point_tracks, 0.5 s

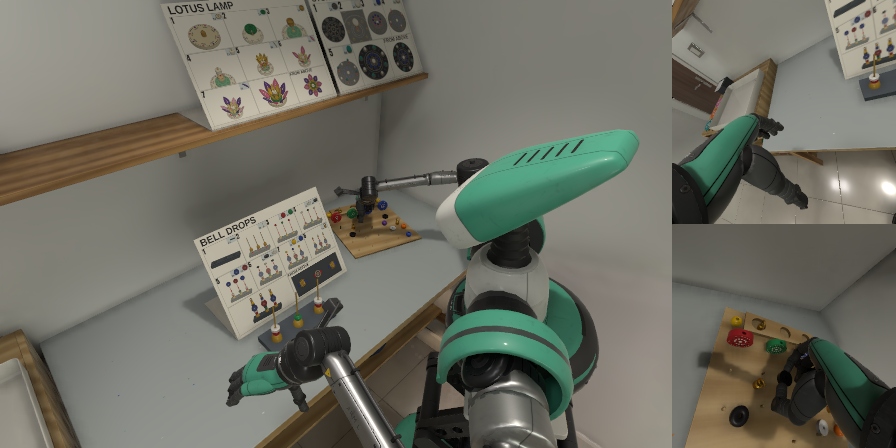R 92 -20 1519, -2 82 57, 0 -57 82, 8, tips 18 30 106, 18 63 108, 7 43 64, -10 41 57, -22 41 53. L -113 307 707, 0 83 56, 95 17 -26, 96, tips 15 12 123, 21 -106 124, 4 -106 125, -13 -107 122, -28 -104 102. Base. Camera 883, 0 -83 -56
0: (360.8, 190.6, 1.451)
1: (359.3, 219.9, 1.508)
2: (358.9, 215.7, 1.531)
3: (0.018, 0.030, 0.106)
4: (0.018, 0.063, 0.108)
5: (0.007, 0.043, 0.064)
6: (-0.010, 0.041, 0.057)
7: (-0.022, 0.041, 0.053)
10: (264.7, 351.6, 0.640)
11: (301.9, 404.9, 0.692)
12: (242.7, 386.2, 0.722)
13: (0.015, 0.012, 0.123)
14: (0.021, -0.106, 0.124)
15: (0.004, -0.106, 0.125)
16: (-0.013, -0.107, 0.122)
17: (-0.028, -0.104, 0.102)
base: (0.000, 0.000, 0.000)

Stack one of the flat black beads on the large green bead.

0: (360.3, 193.8, 1.330)
1: (359.3, 224.8, 1.390)
2: (357.9, 221.6, 1.406)
3: (0.017, 0.032, 0.104)
4: (0.019, 0.057, 0.106)
5: (0.007, 0.044, 0.063)
6: (-0.011, 0.043, 0.055)
7: (-0.022, 0.042, 0.051)
10: (264.7, 351.7, 0.640)
11: (301.9, 405.0, 0.692)
12: (242.7, 386.3, 0.722)
